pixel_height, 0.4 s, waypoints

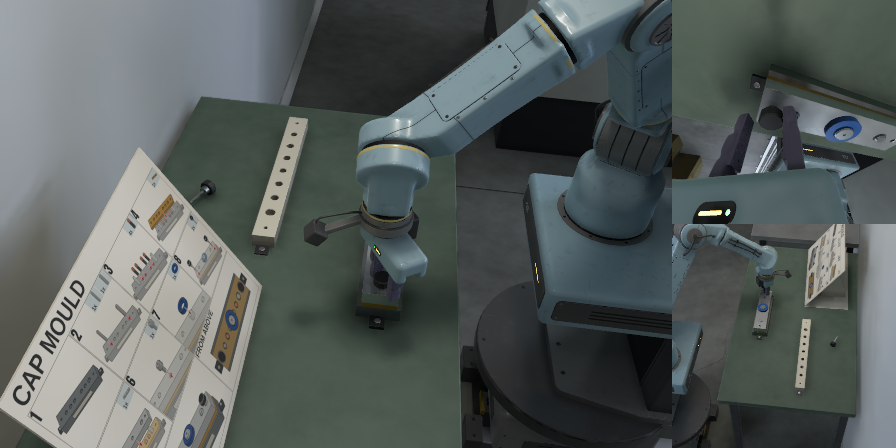R 91 655 651, 0 100 0, -42 0 91, 36. Camera 724, 3 66 75, 100 -5 0

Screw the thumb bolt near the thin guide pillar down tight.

R372271068499441500500
